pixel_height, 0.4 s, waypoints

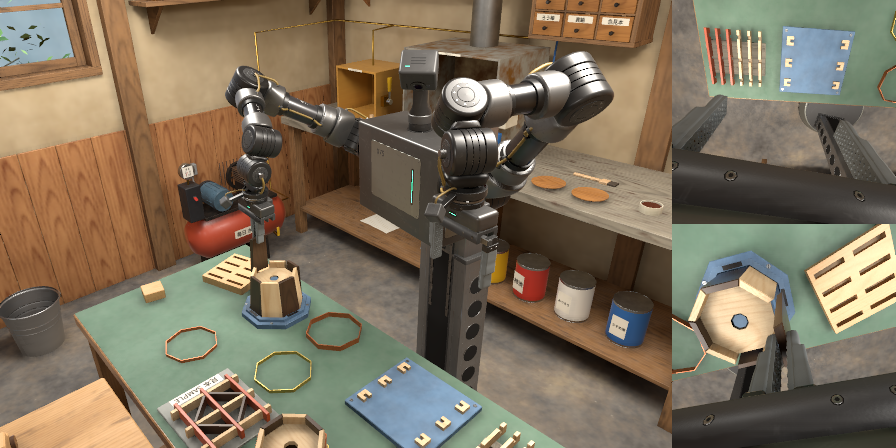R -243 708 1326, -5 100 6, -66 -8 75, 8. L 199 496 804, 0 100 0, -53 0 85, 110. Base. Camera 920, -2 45 89, 100 3 0

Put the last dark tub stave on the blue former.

R260259140499500499492 L458264425 B500500500
